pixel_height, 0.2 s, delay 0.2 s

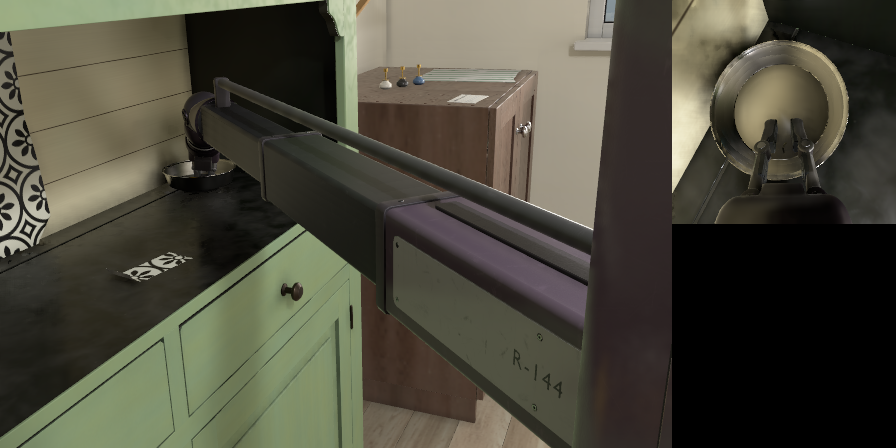R -275 366 1380, -18 74 65, 98 13 12, 15. Camera 402, -1 33 94, 100 3 0

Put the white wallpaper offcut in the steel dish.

R203165052500500500500
